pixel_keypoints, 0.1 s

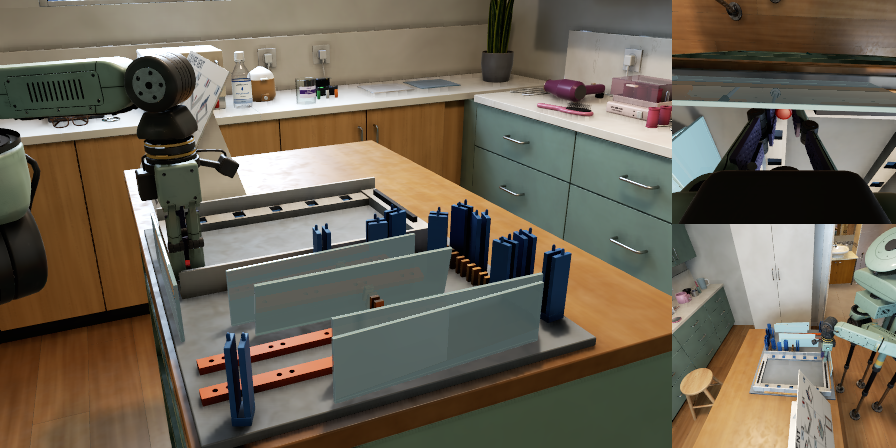R -208 51 844, 4 93 37, -39 -32 86, 20. Base. Camera 405, -3 -93 -37

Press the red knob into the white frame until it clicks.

R339431501354566493347544507 B500500500
